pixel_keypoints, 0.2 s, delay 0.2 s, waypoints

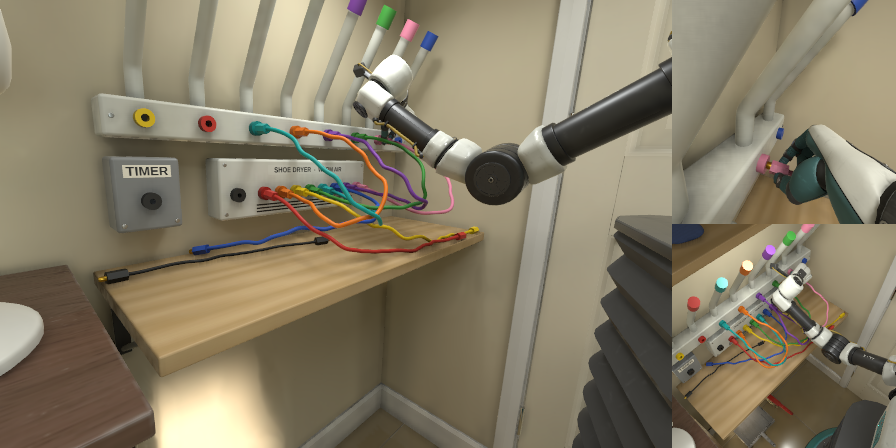R 143 -236 898, -19 67 71, 68 -43 59, 2, tips 14 37 123, 15 62 125, 6 45 62, -10 43 56, -22 42 51. Base. Camera 979, 3 -98 -20

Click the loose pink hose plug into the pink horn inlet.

R560314487547372503550370495t509523490i506471487m500500501r500500500l500500499 B500500500
